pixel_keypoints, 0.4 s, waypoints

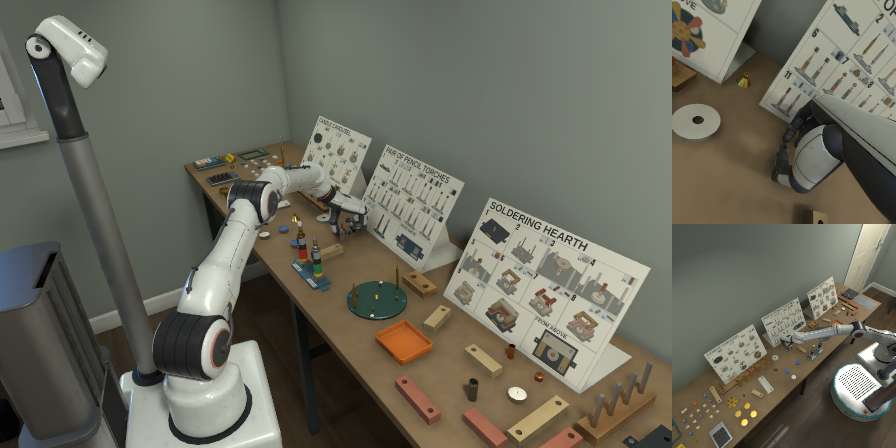R 48 37 1666, 7 87 48, 91 -25 32, 7, tips 24 46 155, 25 88 157, 9 62 105, -14 57 94, -30 56 84. Base. Camera 827, -7 -88 -48

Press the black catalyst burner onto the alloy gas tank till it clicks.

R511469500510514501515512499t500505500i500495500m500500500r500500500l500500500 B500500500
